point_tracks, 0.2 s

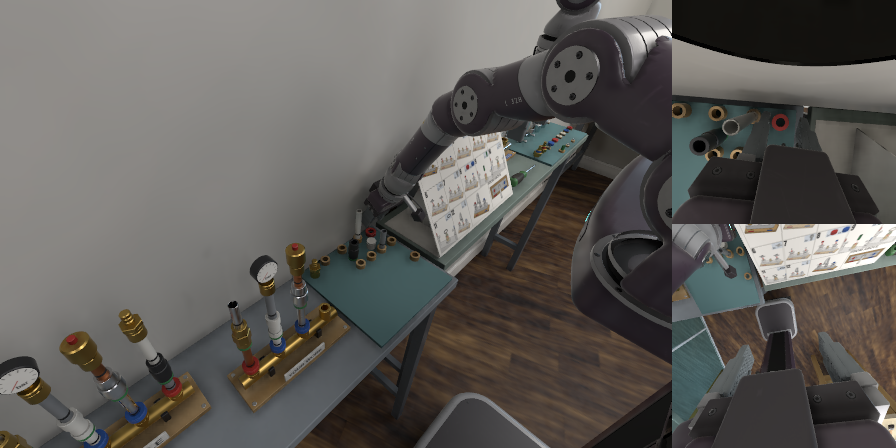R 371 -191 678, -1 76 65, 72 -45 53, 94. L 99 -17 955, -26 48 83, 78 -40 48, 39. Base. Camera 677, 1 -76 -65
0: (553.5, 57.5, 0.600)
1: (514.3, 133.1, 0.648)
2: (540.0, 115.5, 0.708)
10: (389.1, 191.9, 0.855)
11: (379.5, 212.4, 0.969)
12: (363.6, 220.9, 0.941)
base: (0.000, 0.000, 0.000)

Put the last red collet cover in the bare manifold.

0: (553.4, 57.5, 0.600)
1: (514.2, 133.1, 0.648)
2: (540.0, 115.4, 0.708)
10: (388.5, 192.3, 0.855)
11: (379.0, 212.7, 0.970)
12: (363.1, 221.2, 0.941)
